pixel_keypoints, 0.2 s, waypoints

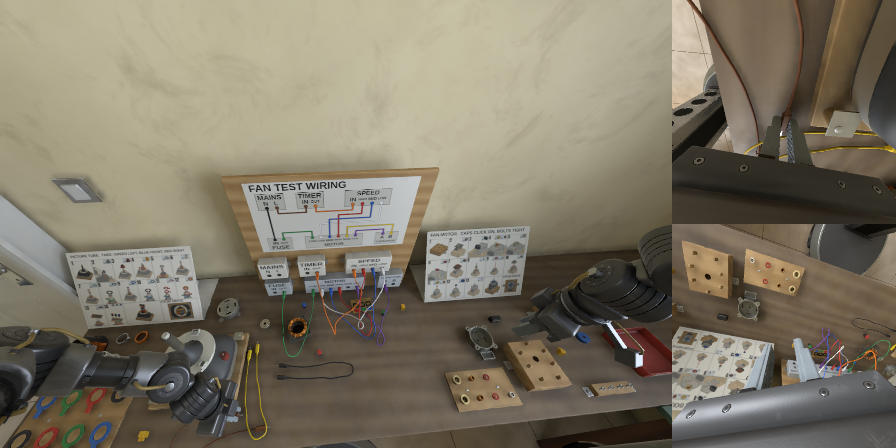R 426 232 508, -12 63 77, -84 36 -42, 28. L -295 552 651, 15 74 65, 6 -66 74, 11. Base. Camera 864, 0 -75 -67

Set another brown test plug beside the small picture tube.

R734624500 L377768505399775498396788511 B500500500
